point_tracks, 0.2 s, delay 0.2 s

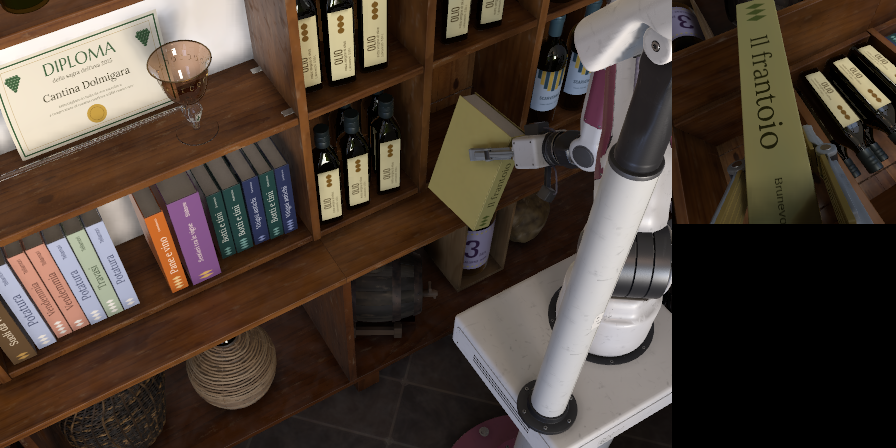R 313 -149 1627, -54 -4 84, -83 22 -52, 45. Camera 1396, -5 -62 -78
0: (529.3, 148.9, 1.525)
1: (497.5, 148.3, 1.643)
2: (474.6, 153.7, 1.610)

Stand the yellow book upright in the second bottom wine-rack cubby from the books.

0: (522.7, 119.6, 1.560)
1: (499.5, 114.0, 1.678)
2: (478.2, 122.5, 1.661)
